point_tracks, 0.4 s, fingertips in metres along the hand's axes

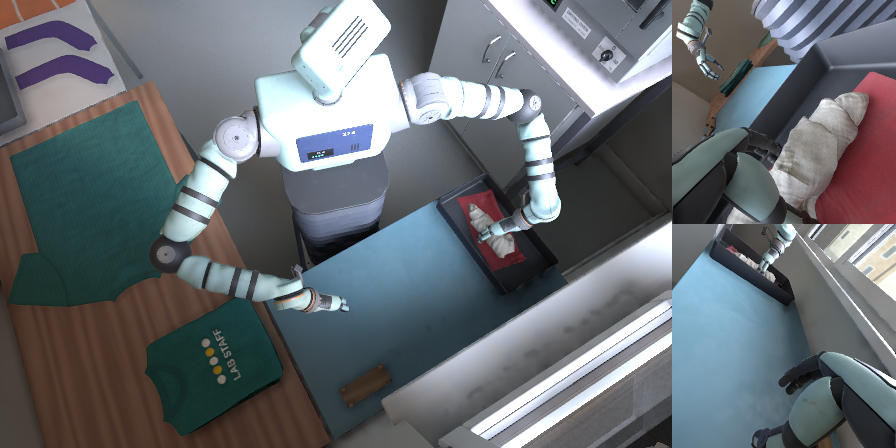R -13 228 1120, 3 34 94, 99 12 -7, 52, tips 13 7 104, 18 72 105, 4 72 106. L 503 33 1284, 3 34 94, 93 -35 10, 72, tips 12 3 104, 18 -82 105, 3 -81 105. Base. Camera 1258, -3 -34 -94
0: (328.7, 297.0, 1.007)
1: (317.9, 302.0, 1.123)
2: (343.1, 305.5, 1.117)
3 thumb: (0.013, 0.007, 0.104)
4 index: (0.018, 0.072, 0.105)
5 middle: (0.004, 0.072, 0.106)
10: (504.0, 220.4, 1.171)
11: (502.8, 228.2, 1.289)
12: (477.5, 238.1, 1.280)
13 thumb: (0.012, 0.003, 0.104)
14 index: (0.018, -0.082, 0.105)
15 middle: (0.003, -0.081, 0.105)
base: (0.000, 0.000, 0.000)

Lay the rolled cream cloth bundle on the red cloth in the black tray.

0: (328.7, 297.0, 1.007)
1: (318.0, 301.9, 1.123)
2: (343.1, 305.5, 1.117)
4 index: (0.018, 0.072, 0.106)
10: (504.7, 219.9, 1.168)
11: (503.4, 227.7, 1.285)
12: (478.0, 237.7, 1.276)
13 thumb: (0.012, 0.002, 0.105)
15 middle: (0.004, -0.082, 0.105)
